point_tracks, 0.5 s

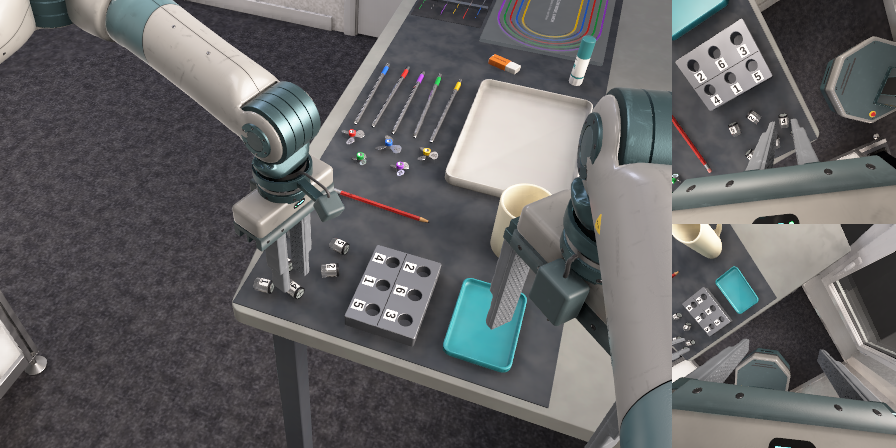R 188 132 573, 0 68 74, 45 66 -60, 128. L -62 67 886, 0 68 73, -66 55 -51, 27. Camera 742, 0 -68 -74
0: (586.0, 290.7, 0.485)
1: (496.7, 310.3, 0.618)
2: (606.2, 443.8, 0.529)
10: (285.0, 211.1, 0.798)
11: (277.9, 282.1, 0.874)
12: (301.6, 261.9, 0.898)

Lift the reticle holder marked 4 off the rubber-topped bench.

0: (587.4, 291.7, 0.485)
1: (497.8, 310.9, 0.618)
2: (607.4, 444.6, 0.529)
10: (283.7, 223.1, 0.820)
11: (276.7, 291.2, 0.896)
12: (299.9, 271.3, 0.921)
